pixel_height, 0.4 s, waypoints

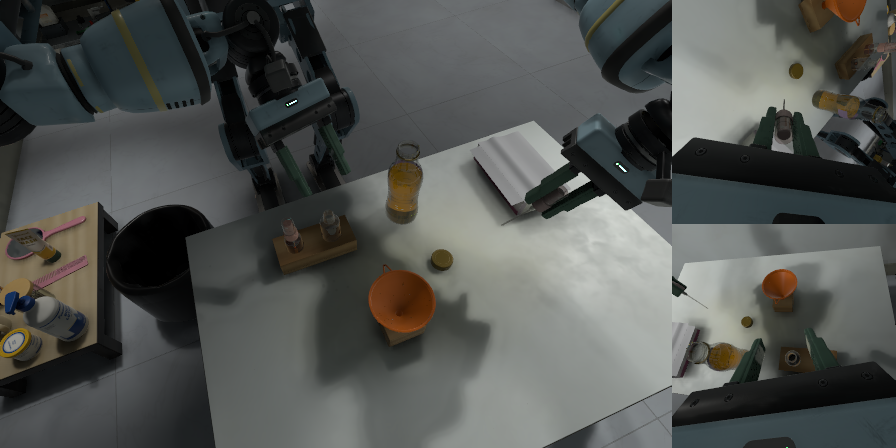R -47 378 344, 40 71 -58, -82 0 -57, 56. L 265 426 317, -50 86 5, -73 -46 50, 23. Base. Camera 565, -6 82 57, 100 8 0

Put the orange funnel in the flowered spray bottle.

R323176187 L546202138500501500490 B500500500
